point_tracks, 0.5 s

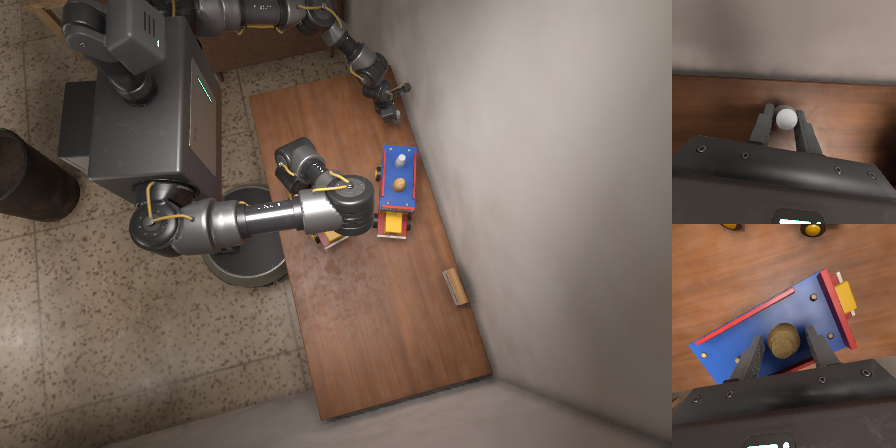R -65 -92 1197, 24 17 96, 24 94 -23, 58. L 225 -405 1421, 44 19 88, 7 97 -24, 29. Camera 1310, 0 -24 -97
0: (302.7, 183.8, 1.082)
1: (311.9, 182.8, 1.206)
2: (317.5, 205.6, 1.188)
10: (384.4, 100.5, 1.316)
11: (395.3, 121.4, 1.416)
12: (393.9, 109.8, 1.427)

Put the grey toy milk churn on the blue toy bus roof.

0: (313.9, 184.8, 0.995)
1: (324.6, 182.2, 1.118)
2: (327.2, 207.7, 1.104)
10: (374.3, 92.5, 1.195)
11: (384.8, 113.0, 1.301)
12: (385.6, 107.7, 1.304)
